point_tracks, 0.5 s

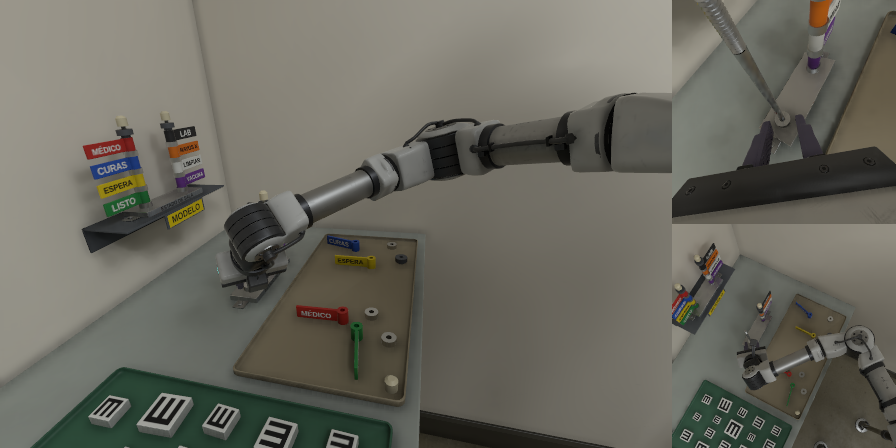R -167 110 642, -25 44 86, 91 -20 36, 32. Camera 381, -5 -92 -38
0: (251.8, 257.4, 0.538)
1: (236.5, 282.2, 0.632)
2: (263.2, 275.4, 0.651)

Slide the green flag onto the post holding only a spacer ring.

0: (288.5, 242.6, 0.459)
1: (282.4, 287.2, 0.547)
2: (303.5, 284.3, 0.553)
